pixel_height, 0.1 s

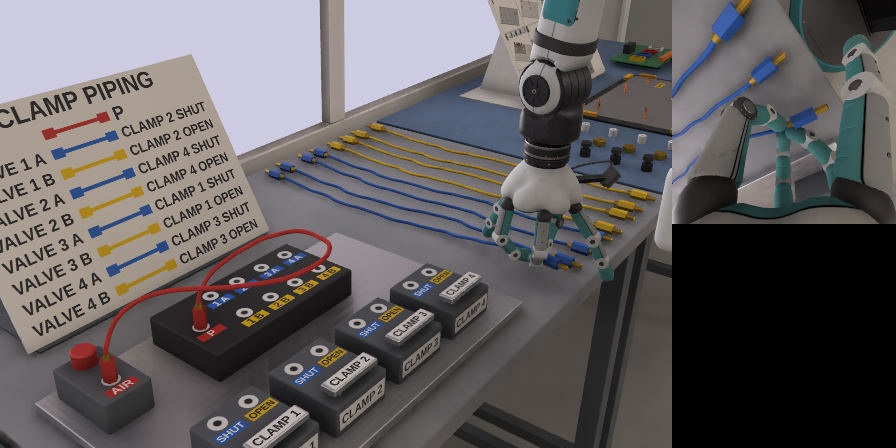R 273 531 943, 0 100 0, -69 0 -72, 2, tips 0 -9 133, 95 -31 143, 5 8 133, -6 7 133, -94 -30 143. Base. Camera 558, 0 45 89, 100 1 0

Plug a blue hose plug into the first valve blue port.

R532251038500507500498t500506495i499501501m497495497r505495496l503501501 B500500500
